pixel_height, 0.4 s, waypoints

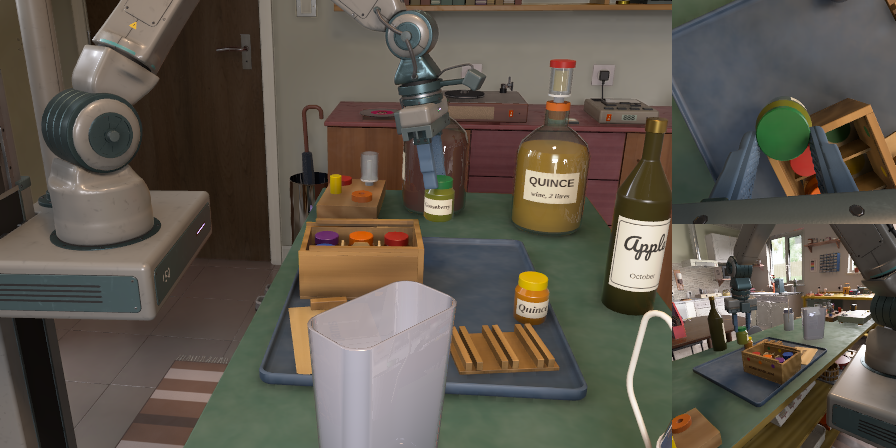R 156 286 989, 19 98 -7, -40 1 -92, 39. Camera 466, 0 35 94, 100 1 0

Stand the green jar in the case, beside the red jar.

R395187176500548500490
